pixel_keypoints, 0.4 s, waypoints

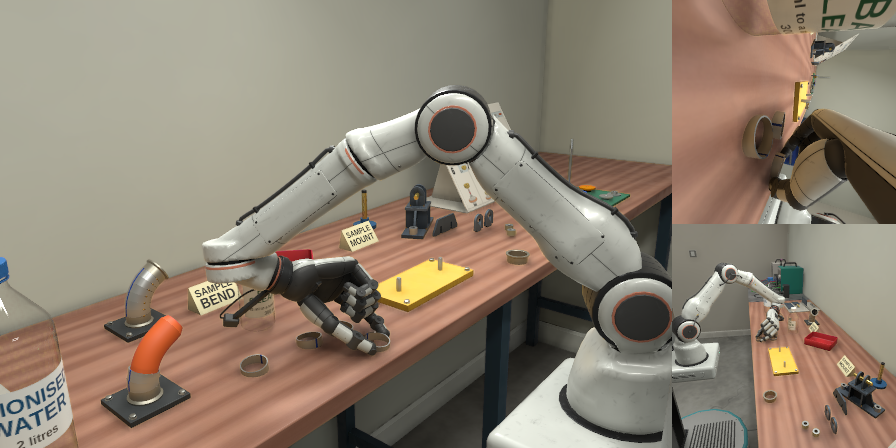R 66 200 1075, 75 65 -15, 42 -28 86, 23, tips 21 36 176, 22 99 177, 9 62 99, -14 57 89, -30 57 80. Base. Camera 525, -4 -96 -29

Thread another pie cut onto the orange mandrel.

R484576476532652495535642485t501509498i501489498m500500493r500501493l500502495 B500500500
